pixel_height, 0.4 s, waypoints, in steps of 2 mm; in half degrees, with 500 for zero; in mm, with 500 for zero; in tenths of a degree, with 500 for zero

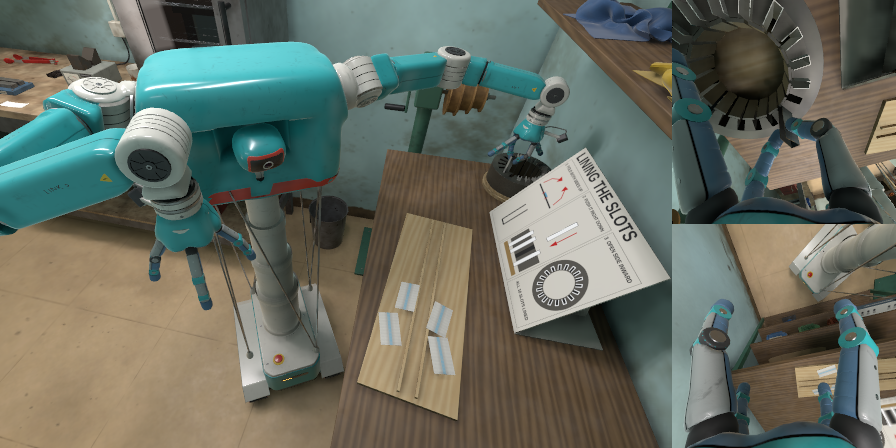R -197 421 322, 0 100 0, 95 0 31, 126, tips 0 -73 123, 72 0 123, 0 72 123, -72 0 123. L 585 574 885, -13 99 -4, 28 0 -96, 6, tips 0 12 123, 101 0 103, 0 -7 123, -102 0 103. Base. Camera 1605, 2 71 71, 100 -3 0

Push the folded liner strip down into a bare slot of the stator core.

R203263592t500500500i500500500m500500500r500500500 L509162508501499495499t500500500i500500500m500501500r500500501 B500500500
